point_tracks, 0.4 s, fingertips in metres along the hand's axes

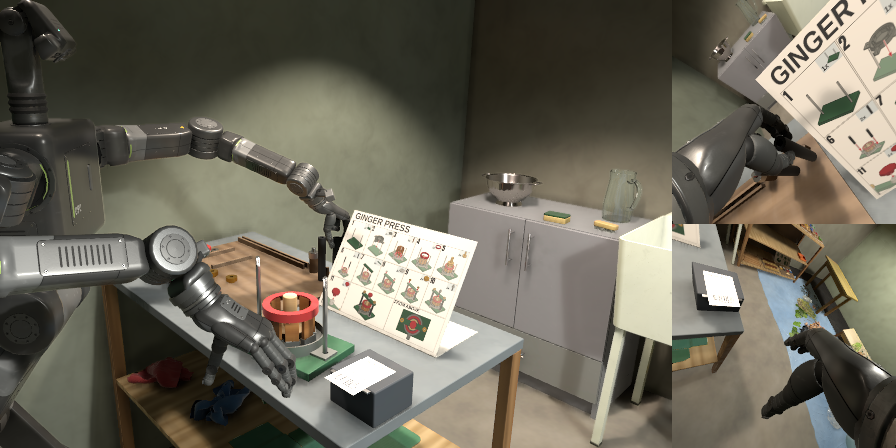R -129 228 799, -1 96 28, 100 2 -4, 96, tips 15 -12 123, 21 106 124, 4 106 125, -13 107 122, -28 104 102. L 2 55 1566, -1 96 28, -81 15 -56, 16, tips 15 -32 124, 24 -62 125, 6 -63 125, -10 -40 61, -21 -40 55. Base. Camera 1434, 1 -96 -28
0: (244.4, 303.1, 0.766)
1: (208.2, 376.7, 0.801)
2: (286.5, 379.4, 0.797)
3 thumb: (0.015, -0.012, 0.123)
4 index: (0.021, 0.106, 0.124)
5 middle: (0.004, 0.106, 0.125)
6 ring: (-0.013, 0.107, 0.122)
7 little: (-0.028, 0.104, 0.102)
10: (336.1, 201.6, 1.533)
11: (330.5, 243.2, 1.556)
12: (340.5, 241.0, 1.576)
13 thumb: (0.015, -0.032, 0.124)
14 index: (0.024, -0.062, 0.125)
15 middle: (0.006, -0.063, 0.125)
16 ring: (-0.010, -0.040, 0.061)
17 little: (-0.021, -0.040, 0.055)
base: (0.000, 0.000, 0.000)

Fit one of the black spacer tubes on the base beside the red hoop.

0: (244.1, 303.0, 0.765)
1: (207.8, 376.5, 0.801)
2: (286.2, 379.2, 0.797)
10: (329.5, 178.4, 1.467)
11: (326.1, 221.7, 1.495)
12: (332.1, 220.6, 1.506)
13 thumb: (0.016, -0.051, 0.118)
14 index: (0.022, -0.054, 0.123)
15 middle: (0.005, -0.053, 0.121)
16 ring: (-0.010, -0.041, 0.058)
17 little: (-0.021, -0.041, 0.053)
